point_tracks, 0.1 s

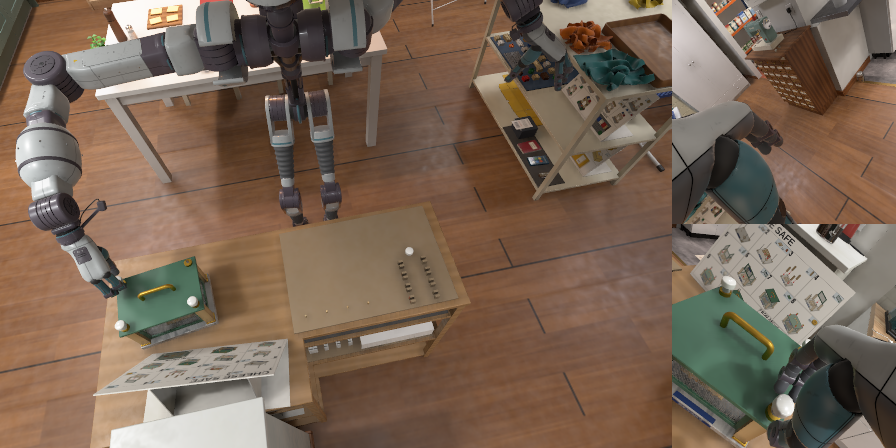R -646 161 1128, 2 51 86, 45 77 -46, 33, tips 21 31 153, 34 85 155, 9 85 155. L 604 -436 1172, 5 51 86, -96 -21 18, 119, tips 22 14 152, 30 -130 154, 6 -130 154. Base. Camera 1210, -4 -52 -86
0: (91.8, 260.7, 1.025)
1: (113.3, 270.6, 1.140)
2: (116.6, 285.7, 1.116)
3: (0.021, 0.031, 0.153)
4: (0.034, 0.085, 0.155)
5: (0.009, 0.085, 0.155)
10: (550.1, 43.8, 1.069)
11: (509.3, 76.5, 1.184)
12: (557.4, 83.0, 1.159)
13: (0.022, 0.014, 0.152)
14: (0.030, -0.130, 0.154)
15: (0.006, -0.130, 0.154)
base: (0.000, 0.000, 0.000)

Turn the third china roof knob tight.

0: (91.4, 261.2, 1.024)
1: (110.9, 272.3, 1.138)
2: (119.1, 284.7, 1.117)
10: (550.2, 43.9, 1.068)
11: (509.5, 76.7, 1.184)
12: (557.6, 83.1, 1.159)
